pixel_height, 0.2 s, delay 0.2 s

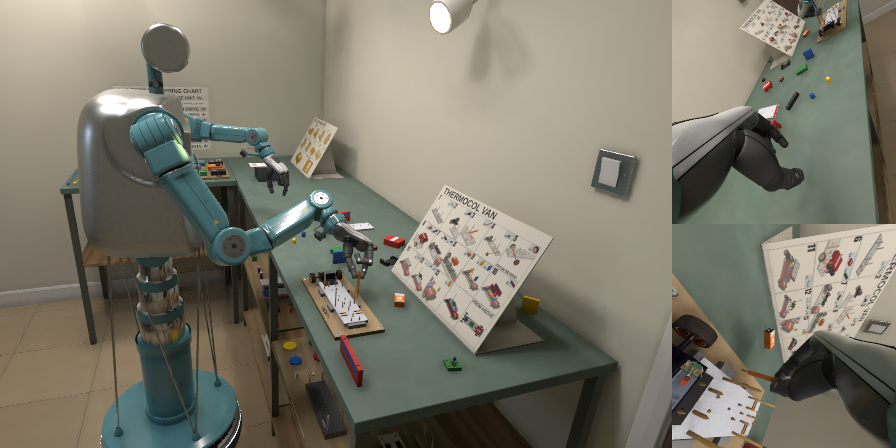R 79 522 1043, 3 64 -76, 100 -1 3, 0, tips 15 38 125, 17 55 126, 6 44 70. L -204 489 1653, 0 100 0, -89 0 45, 24, tips 15 -19 124, 15 -74 126, 6 -44 74. Base. Camera 600, 1 35 94, 100 -4 0

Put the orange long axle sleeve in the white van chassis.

R358266097502501501501t501507498i501494498m500500498 L277190111500500500501t500500500i500500500m500501500
